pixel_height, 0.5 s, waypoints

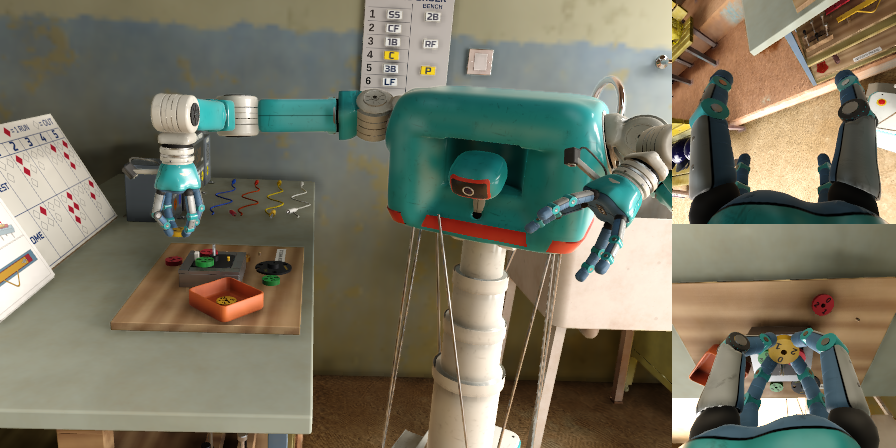R -280 321 1025, 0 100 0, 70 0 72, 26, tips 0 -20 123, 20 0 123, 0 20 123, -20 0 123. L 348 247 792, -70 68 -21, -36 -9 93, 126, tips 0 73 123, 73 0 123, 0 -73 123, -73 0 123. Base. Camera 431, 1 28 96, 100 -5 0

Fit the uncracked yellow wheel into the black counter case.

R227228114501497499485t500512495i483500492m500483492r517500492 L563244184 B500500500
